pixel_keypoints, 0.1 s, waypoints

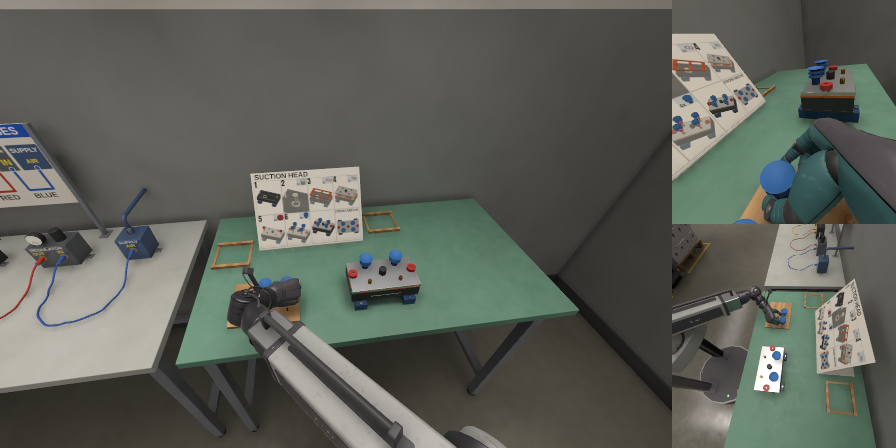R -159 194 885, -17 8 98, 97 -14 18, 21, tips 15 17 122, 15 71 123, 7 36 86, -8 31 77, -18 32 69. Base. Camera 1612, 0 -77 -63

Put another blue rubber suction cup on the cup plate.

R451595500447588501457585499t500503500i500497500m500500500r499500500l501500500 B500500500
